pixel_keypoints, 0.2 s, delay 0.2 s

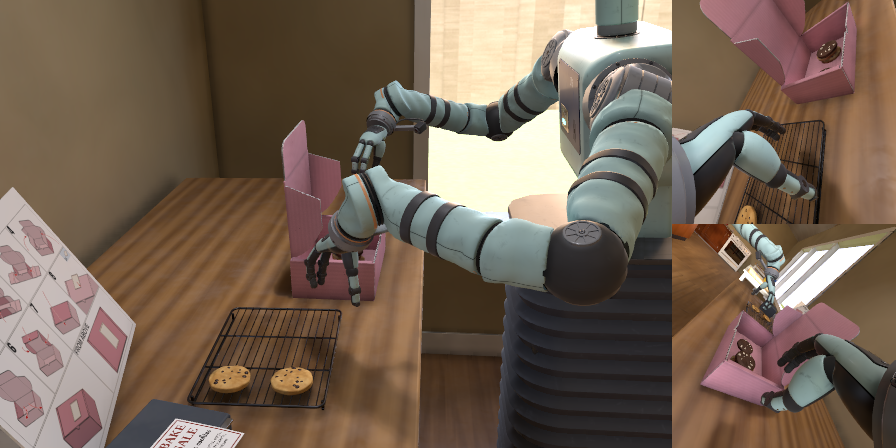R 65 -103 1440, -16 99 5, -48 -3 -88, 40, tips 13 13 105, 18 65 106, 3 66 105. L 0 100 1046, 3 93 38, 64 27 -72, 76, tips 13 5 105, 18 -84 105, 3 -84 105. Base. Camera 1378, -3 -93 -37

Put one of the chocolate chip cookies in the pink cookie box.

R539343500537428502522424498t499500500i500500500m500500500 L460540411487676409443637418m500500500 B500500500
